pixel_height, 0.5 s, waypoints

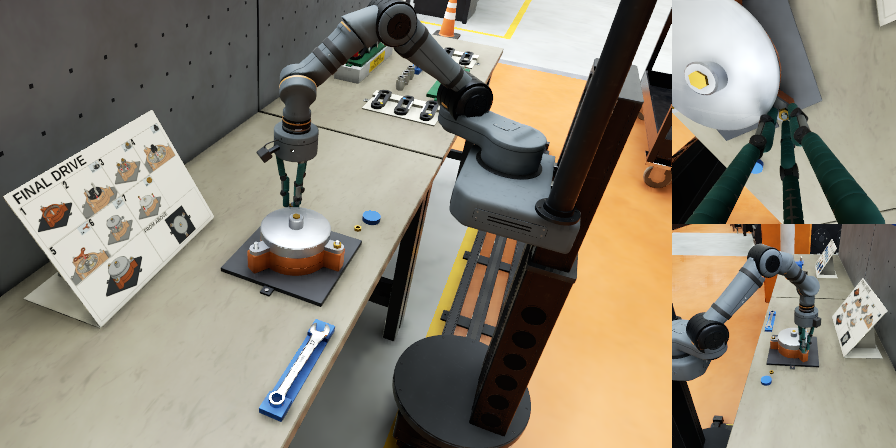R -48 731 1095, 0 100 0, -100 0 10, 20. Base. Camera 818, 4 58 81, 100 -8 0

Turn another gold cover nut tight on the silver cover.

R301187125500483500510 B500500500
